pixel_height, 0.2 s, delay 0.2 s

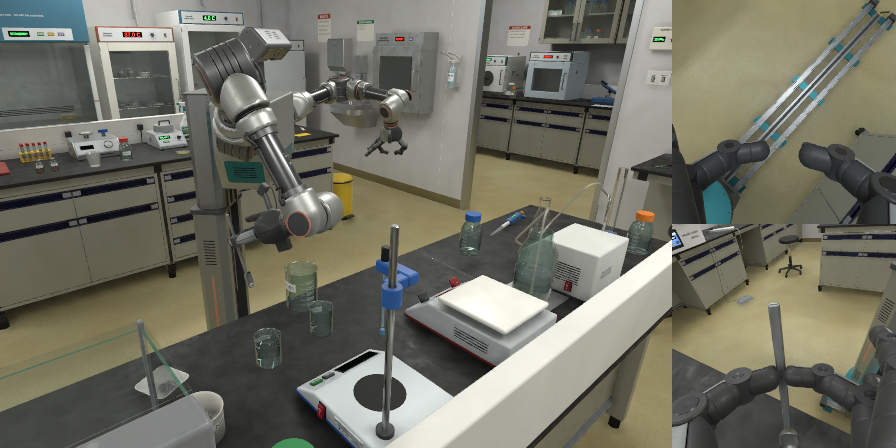R -230 410 950, -86 39 34, 38 4 92, 2, tips 0 -12 129, 23 78 145, 0 7 130, -23 79 145. L 235 436 1911, 10 88 46, 98 0 -21, 22, tips 0 21 129, 23 -98 133, 0 -19 131, -23 -103 129. Base. Camera 653, 0 37 93, 100 0 0

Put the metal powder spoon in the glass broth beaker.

R269219254500509493498t500507496i500500500m500491494r500500500 L390153216500500500499t500501500i500496496m500500500r500501500 B500500500
